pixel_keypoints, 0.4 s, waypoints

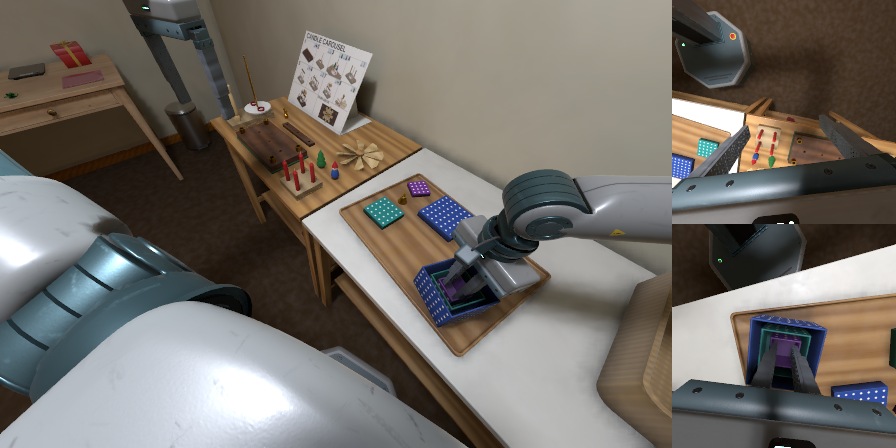R 257 137 484, 0 62 79, -28 -75 59, 25. L -280 -255 477, 0 62 79, -86 -40 31, 128. Base. Camera 526, 0 -61 -79

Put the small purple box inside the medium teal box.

R644554507623610502609578510 L336211500346309500393333500 B500500500
